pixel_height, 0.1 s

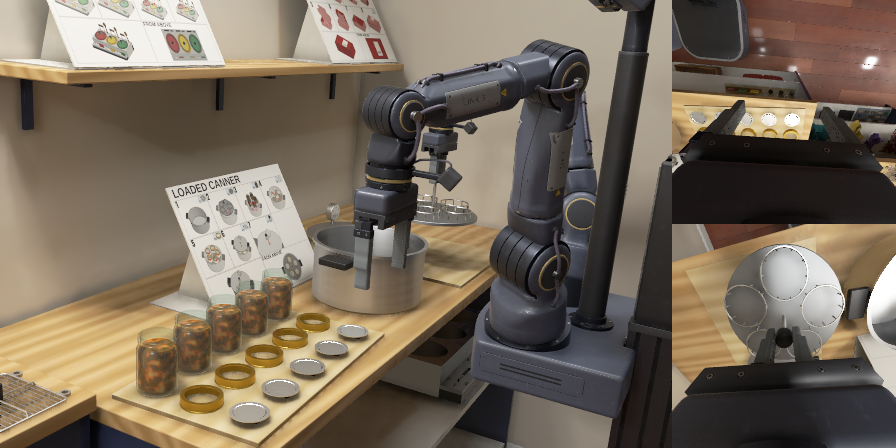R 289 368 1948, 0 100 0, -59 0 -81, 23. L 88 331 1026, 0 100 0, -49 0 -87, 110. Base. Camera 613, 2 25 97, 100 -7 0

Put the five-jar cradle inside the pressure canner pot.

R426175257500482500489 L380268282 B500500500
